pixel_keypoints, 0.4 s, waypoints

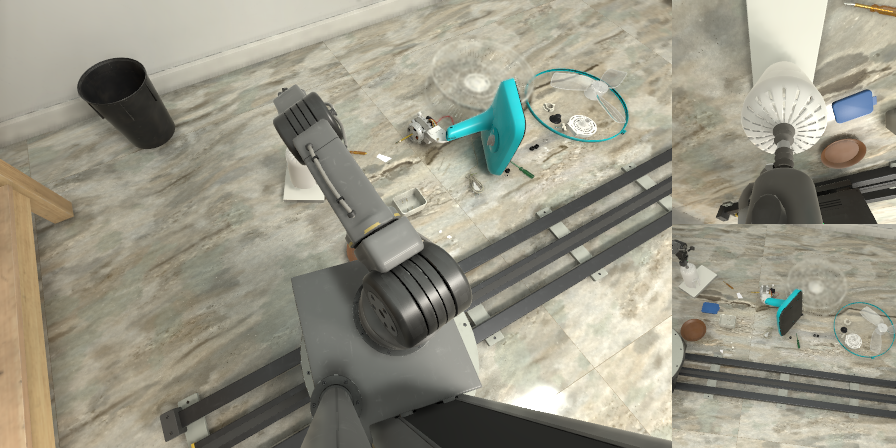R -121 -251 1033, 0 42 91, 96 -25 11, 0. Base. Camera 1057, 0 -42 -91

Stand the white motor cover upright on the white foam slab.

R459353509461391508466389508 B500500500
